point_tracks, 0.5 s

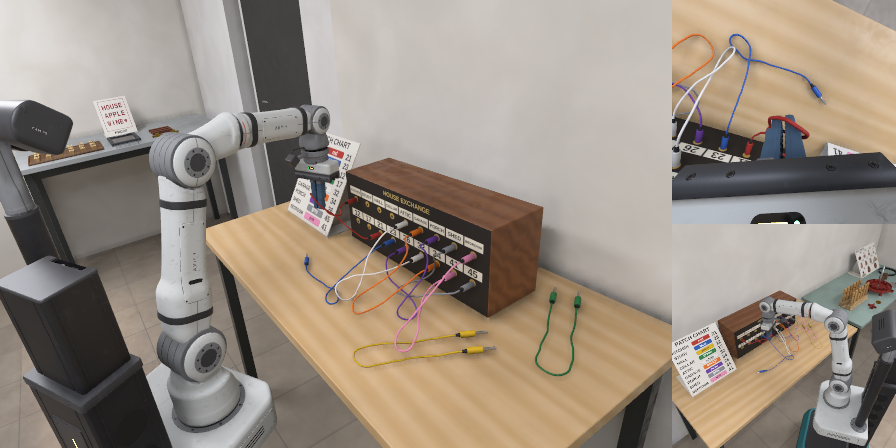R -44 -54 1214, 6 91 42, -84 -18 52, 3. Base. Camera 682, -11 -90 -43
0: (315.0, 159.3, 1.164)
1: (322.1, 203.3, 1.208)
2: (315.1, 202.0, 1.220)
base: (0.000, 0.000, 0.000)

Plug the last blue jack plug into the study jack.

0: (313.9, 157.3, 1.160)
1: (321.7, 201.0, 1.207)
2: (315.6, 199.9, 1.218)
